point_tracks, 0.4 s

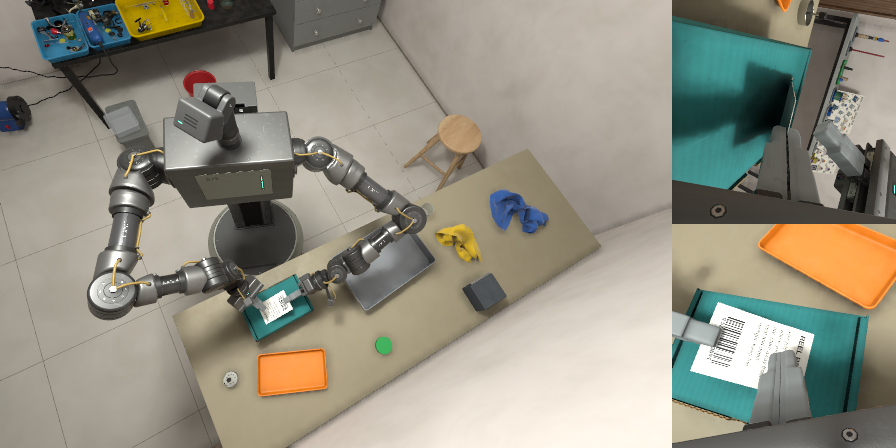R -256 288 1170, 41 64 65, -58 74 -35, 0. L -173 271 1213, -85 52 12, -23 -14 -96, 0. Base. Camera 1367, 14 -34 -93
0: (240.2, 288.5, 1.092)
1: (262.7, 303.8, 1.174)
2: (258.9, 308.6, 1.167)
10: (314.8, 282.1, 1.198)
11: (285.6, 298.9, 1.203)
12: (287.6, 298.6, 1.222)
base: (0.000, 0.000, 0.000)

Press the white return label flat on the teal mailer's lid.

0: (245.4, 293.1, 1.126)
1: (267.4, 307.2, 1.209)
2: (262.9, 312.9, 1.200)
10: (313.7, 282.9, 1.203)
11: (286.2, 299.4, 1.223)
12: (288.7, 298.6, 1.241)
